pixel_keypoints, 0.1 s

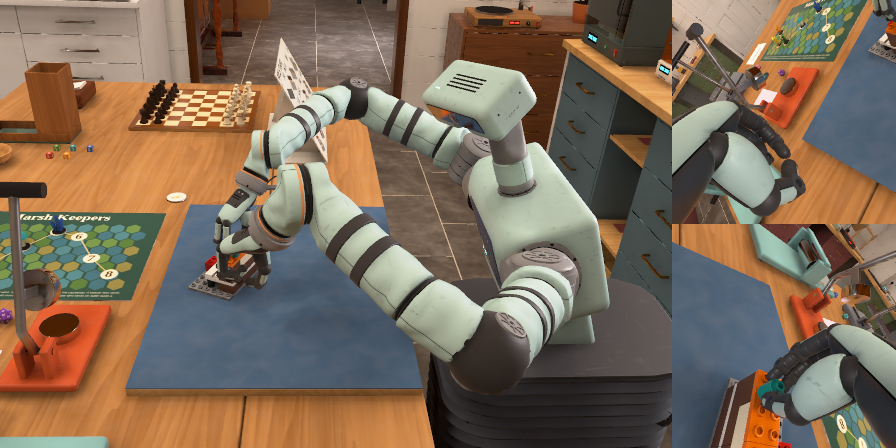R -197 46 1233, -6 89 46, -69 30 -66, 8, tips 13 28 104, 20 49 105, 5 48 105. L -133 91 913, -3 87 50, 94 19 -28, 0, tips 15 -31 90, 16 -48 92, 5 -36 62. Base. Camera 775, 3 -87 -50

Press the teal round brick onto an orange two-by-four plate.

R397451500402532498395537502t500513495i499493498m500493497 L404484500414595500401590500t500500500i500500500m500500501 B500500500
